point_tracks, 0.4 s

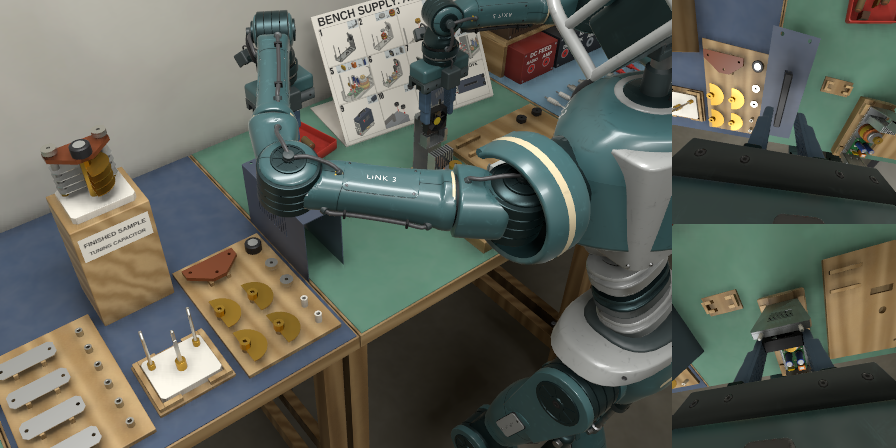R 201 -223 1466, 5 74 67, 82 -41 39, 49. L -92 -155 1313, 4 74 67, 82 -41 40, 30. Base. Camera 1001, -4 -74 -67
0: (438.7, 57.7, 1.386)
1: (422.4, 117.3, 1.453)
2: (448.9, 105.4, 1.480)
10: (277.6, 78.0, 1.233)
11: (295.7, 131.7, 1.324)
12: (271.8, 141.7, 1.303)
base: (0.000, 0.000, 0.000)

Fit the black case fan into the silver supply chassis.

0: (438.8, 59.0, 1.388)
1: (424.5, 117.6, 1.456)
2: (447.1, 107.4, 1.480)
